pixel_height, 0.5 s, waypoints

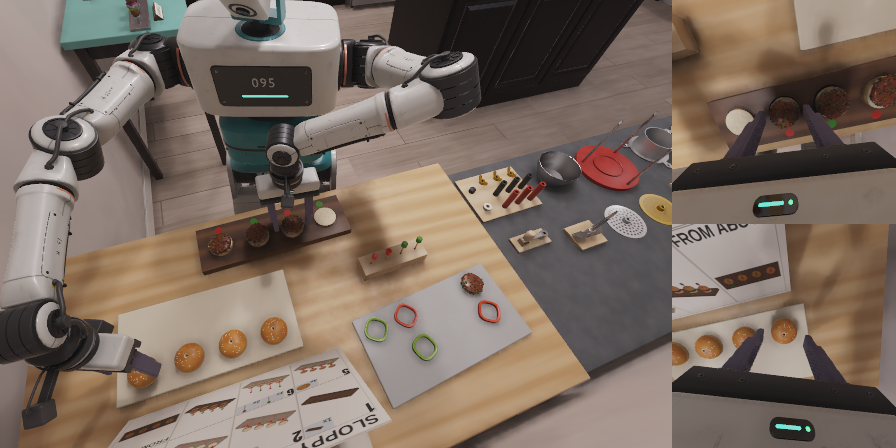R -347 671 101, 0 100 0, -100 0 4, 74. L -75 686 446, 0 100 0, -97 0 -26, 70. Base. Camera 736, 4 84 54, 100 -5 0

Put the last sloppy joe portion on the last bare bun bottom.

R130367065 L295215085 B500500500
